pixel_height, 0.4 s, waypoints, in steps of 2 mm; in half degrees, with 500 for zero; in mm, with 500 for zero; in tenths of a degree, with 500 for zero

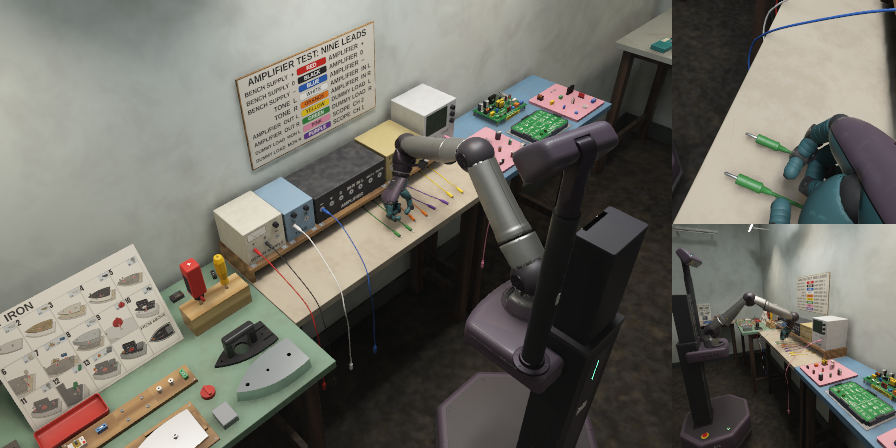R 142 1285 1508, 32 93 -20, -81 15 -57, 8, tips 17 30 106, 18 64 108, 6 43 74, -10 40 66, -21 39 60. Base. Camera 2113, -4 65 76, 100 6 0

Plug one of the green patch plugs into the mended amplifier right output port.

R407226404500500500501t500500500i500500500m500501499r500500500l500500500 B500500500
